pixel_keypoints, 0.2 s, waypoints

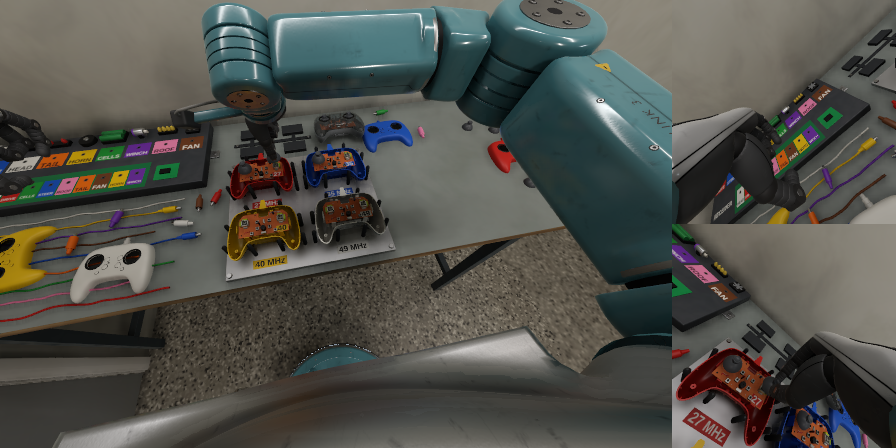R -126 -148 443, 0 51 86, -18 -85 50, 0, tips 15 35 124, 16 57 125, 7 44 67. L -458 -83 348, 0 51 86, 19 85 -50, 28, tips 16 -17 107, 16 -77 108, 6 -43 74. Base. Camera 401, 0 -51 -86

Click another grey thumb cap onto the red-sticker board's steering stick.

R418301522436395521436387514t501506498i501495498m500500501 L111303500201435503213405497t500500500i500500500m500500500
